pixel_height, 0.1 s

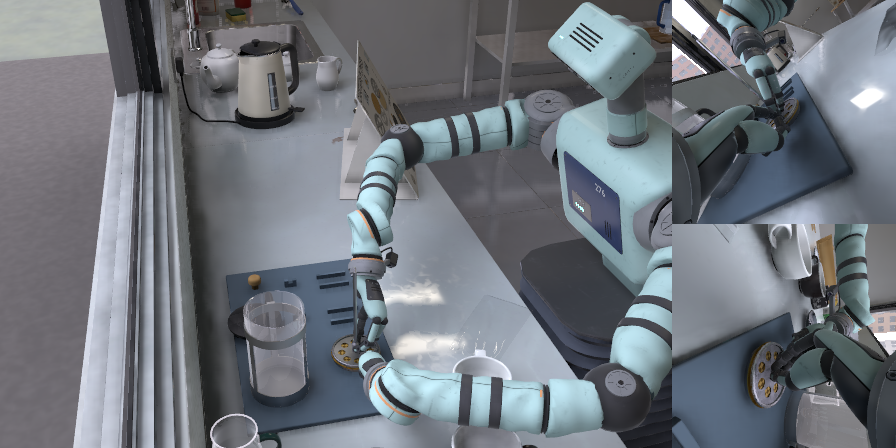R 22 851 995, -41 89 -17, 40 1 -92, 0, tips 14 34 104, 19 43 104, 5 51 106. L 42 878 912, -7 94 33, 37 33 -87, 0, tips 28 -66 79, 24 -90 103, 5 -34 54. Base. Camera 889, -1 52 85, 100 2 0

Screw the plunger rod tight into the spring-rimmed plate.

R358342038499543500499t501515494i499496498m500488494 L371389006498500499500t500499499i499506502m500500500 B500500500
